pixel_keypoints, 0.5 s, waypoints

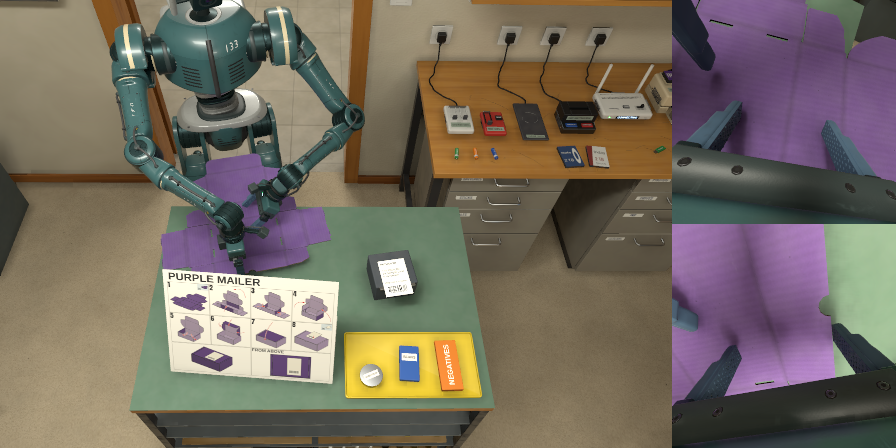R -285 97 1601, -3 56 83, 23 81 -54, 107. L -272 -23 1703, -66 55 51, -22 -79 57, 94. Base. Camera 2269, 2 -59 -81

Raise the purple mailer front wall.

R394493492397502492402553495 L435458505411472504416511508 B500500500
